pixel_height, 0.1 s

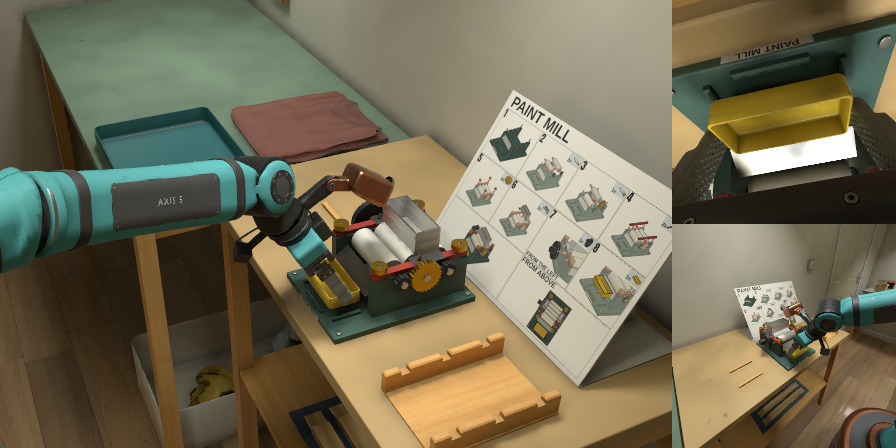R -5 788 1054, 45 87 22, -43 0 90, 99. Camera 844, 0 55 84, 100 -1 0

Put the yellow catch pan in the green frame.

R329285036500500500496
